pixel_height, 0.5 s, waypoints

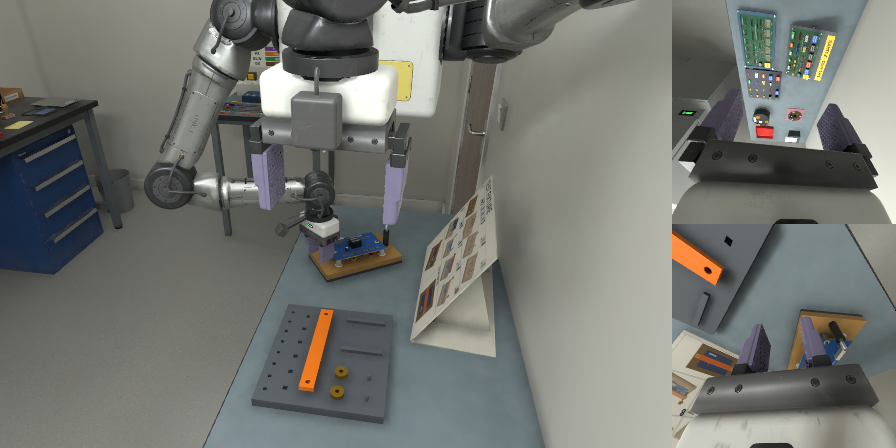R -40 639 974, 0 100 1, -65 0 76, 40. L -4 173 351, 0 100 0, 97 0 -24, 94. Base. Camera 779, 0 50 87, 100 0 0

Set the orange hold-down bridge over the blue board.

R316300127499440500500 L330194606 B500500500
